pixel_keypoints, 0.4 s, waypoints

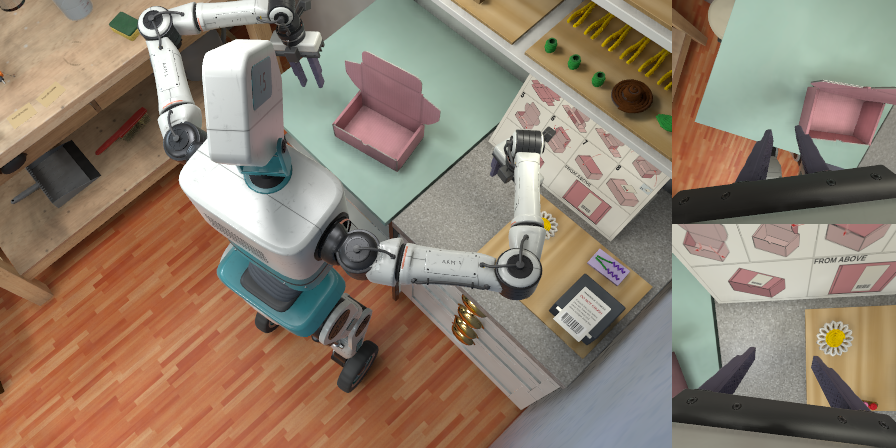R 440 -91 1553, 11 31 94, 52 79 -32, 100. L -65 -390 1662, 24 47 85, 93 14 -35, 40. Base. Camera 1530, -10 -39 -92

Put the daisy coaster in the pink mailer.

R717457487697457489722515483 L462240500485287500465285500
